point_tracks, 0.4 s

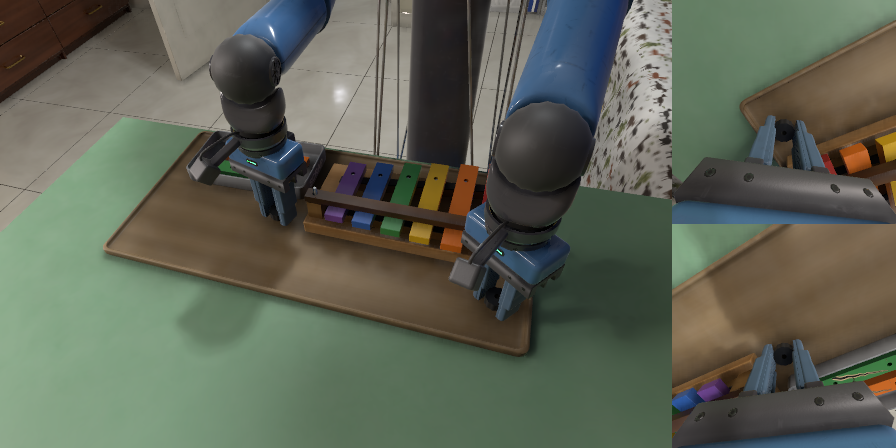R -85 -21 690, 8 68 73, -82 -37 43, 26. L 191 87 558, 8 68 73, -55 -58 60, 26. Base. Camera 515, -8 -68 -73
0: (261.9, 142.8, 0.603)
1: (289.5, 214.3, 0.680)
2: (265.4, 203.2, 0.700)
10: (516.1, 228.6, 0.470)
11: (481.4, 283.6, 0.572)
12: (510.7, 309.6, 0.544)
base: (0.000, 0.000, 0.000)

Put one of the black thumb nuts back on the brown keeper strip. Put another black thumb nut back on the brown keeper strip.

0: (269.2, 95.7, 0.548)
1: (296.7, 177.6, 0.628)
2: (274.2, 169.3, 0.643)
10: (539.9, 150.4, 0.443)
11: (501.2, 224.8, 0.542)
12: (528.7, 243.8, 0.520)
